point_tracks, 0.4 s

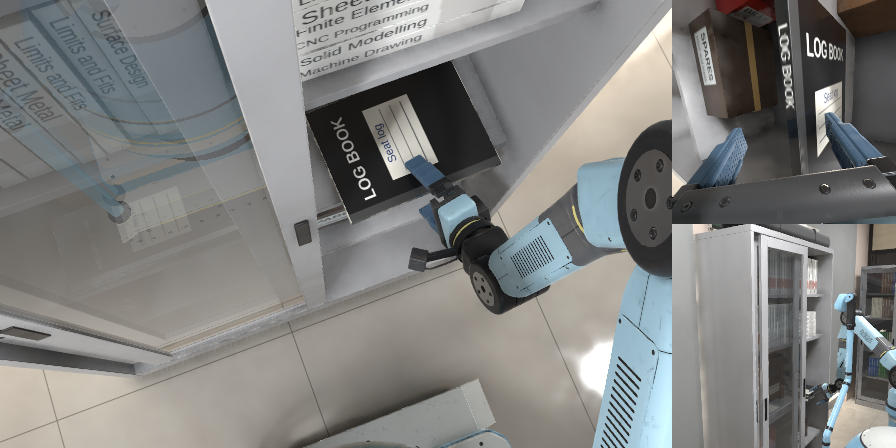R 136 -55 1117, -43 -56 71, -29 -66 -69, 94. Camera 1057, 0 -24 -97
0: (465.5, 231.5, 1.032)
1: (429.8, 212.1, 1.156)
2: (415.0, 161.3, 1.077)

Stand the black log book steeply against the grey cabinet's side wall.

0: (479.0, 235.8, 1.043)
1: (438.0, 194.0, 1.141)
2: (434.7, 164.9, 1.077)
